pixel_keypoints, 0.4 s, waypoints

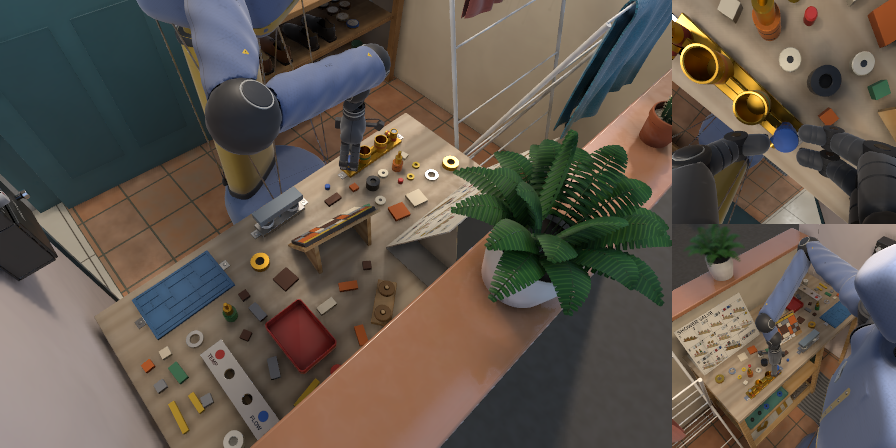R 46 -201 1273, -1 55 84, -15 83 -54, 31, tips 0 -28 158, 15 26 160, -15 26 160. Base. Camera 1009, 1 -55 -84

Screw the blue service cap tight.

R516358501511394499517408504t500505500i500495499m500495500
